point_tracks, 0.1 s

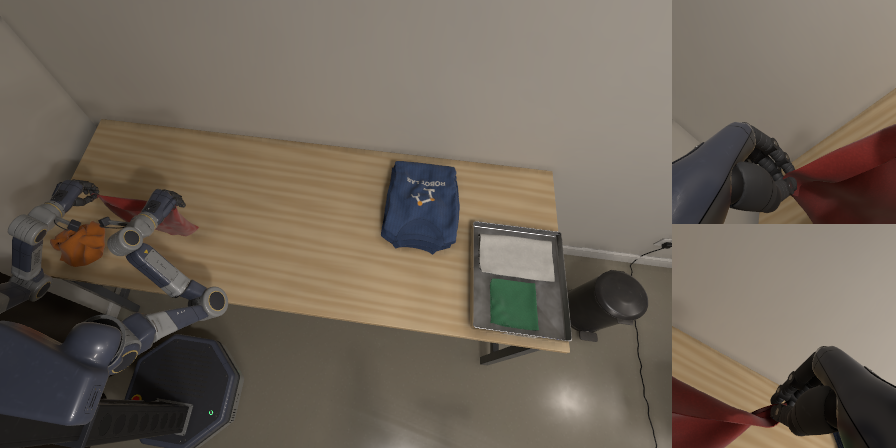R -521 -67 1260, 13 0 99, 26 -96 -4, 0, tips 14 39 125, 21 51 126, 3 48 126, -13 47 121, -28 49 109. L -786 -95 1281, 9 0 100, -16 99 2, 0, tips 16 -43 124, 21 -58 124, 4 -51 126, -13 -50 122, -28 -51 109. Base. Camera 1460, -1 -42 -91
0: (149.0, 200.0, 1.141)
1: (170.8, 205.0, 1.260)
2: (172.4, 199.0, 1.259)
3: (0.014, 0.039, 0.125)
4: (0.021, 0.051, 0.126)
5: (0.003, 0.048, 0.126)
6: (-0.013, 0.047, 0.121)
7: (-0.028, 0.049, 0.109)
10: (63.5, 191.0, 1.161)
11: (91.9, 196.9, 1.281)
12: (92.8, 190.8, 1.281)
13: (0.016, -0.043, 0.124)
14: (0.021, -0.058, 0.124)
15: (0.004, -0.051, 0.126)
16: (-0.013, -0.050, 0.122)
17: (-0.028, -0.051, 0.109)
base: (0.000, 0.000, 0.000)

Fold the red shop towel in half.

0: (148.8, 199.9, 1.140)
1: (170.7, 205.0, 1.260)
2: (172.3, 198.8, 1.259)
3: (0.016, 0.054, 0.120)
4: (0.020, 0.043, 0.122)
5: (0.004, 0.043, 0.124)
10: (63.7, 191.1, 1.162)
11: (92.0, 196.9, 1.281)
12: (93.0, 190.9, 1.281)
13: (0.016, -0.052, 0.120)
14: (0.021, -0.056, 0.123)
15: (0.004, -0.047, 0.124)
17: (-0.028, -0.052, 0.109)
